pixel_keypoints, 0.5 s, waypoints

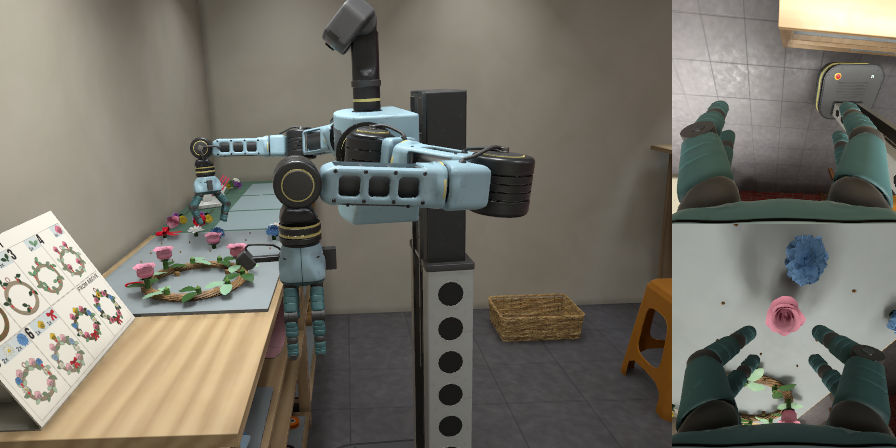R -390 -16 1762, 9 98 15, 91 -14 38, 57, tips 18 -36 131, 19 37 131, -19 37 131, -19 -37 131. L -43 154 830, 5 97 25, -5 -25 97, 112, tips 19 66 131, 19 -66 131, -19 -66 131, -19 66 131. Base. Camera 513, -5 -97 -25

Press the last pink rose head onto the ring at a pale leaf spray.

R370435507361494506388488508t500500500i500500500m500500500r500500500 L465539500 B500500500
